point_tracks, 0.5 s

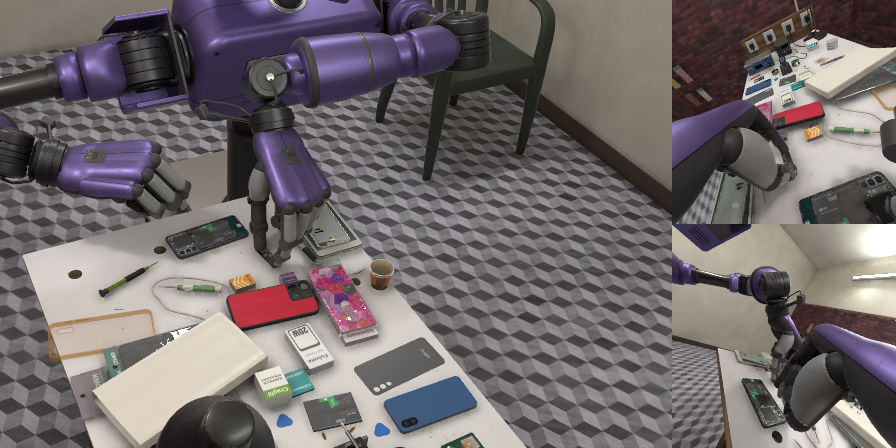R -317 -36 1624, 53 56 63, 85 -34 -41, 0, tips 37 77 141, 30 84 218, 11 76 130, -18 70 116, -39 68 105. L -140 48 1645, -24 82 52, -62 -55 56, 11, tips 26 -59 217, 27 -116 219, 11 -77 116, -17 -73 103, -38 -71 94. Camera 1126, 8 -77 -64
0: (136.6, 169.2, 1.548)
1: (173.9, 206.9, 1.628)
2: (181.5, 203.4, 1.620)
3: (0.037, 0.077, 0.141)
4: (0.030, 0.084, 0.218)
5: (0.011, 0.076, 0.130)
6: (-0.018, 0.070, 0.116)
7: (-0.039, 0.068, 0.105)
10: (278.8, 197.6, 1.583)
11: (262.3, 242.3, 1.654)
12: (271.1, 250.9, 1.637)
13: (0.026, -0.059, 0.217)
14: (0.027, -0.116, 0.219)
15: (0.011, -0.077, 0.116)
16: (-0.017, -0.073, 0.103)
17: (-0.038, -0.071, 0.094)

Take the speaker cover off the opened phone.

0: (136.6, 169.2, 1.549)
1: (173.9, 206.9, 1.629)
2: (181.4, 203.4, 1.620)
4: (0.030, 0.083, 0.218)
10: (278.8, 197.0, 1.582)
11: (262.9, 242.3, 1.652)
12: (270.5, 249.8, 1.637)
13: (0.027, -0.062, 0.216)
14: (0.027, -0.113, 0.218)
15: (0.011, -0.077, 0.117)
16: (-0.018, -0.073, 0.104)
17: (-0.037, -0.071, 0.095)
